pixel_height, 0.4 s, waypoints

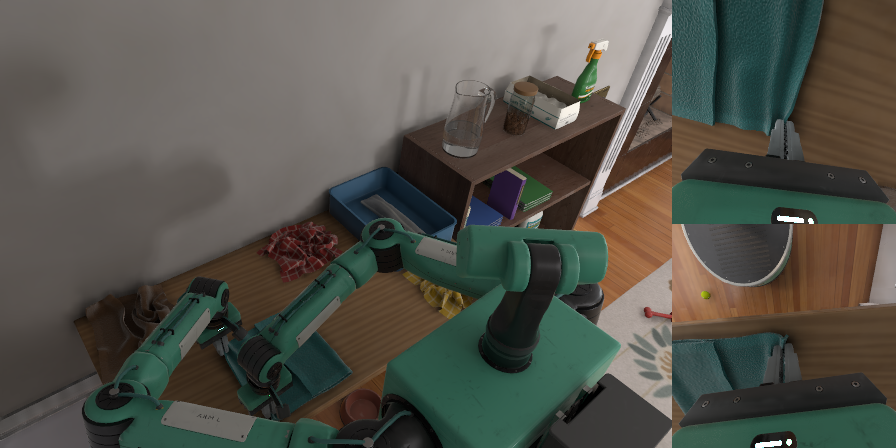R -106 1134 647, 3 100 4, -75 5 -65, 4. L -235 1130 808, 5 100 3, -76 6 -64, 2. Base. Camera 1158, 3 66 75, 100 -4 0

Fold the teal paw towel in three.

R276397057497501503501 L228335060497499503498 B500500500
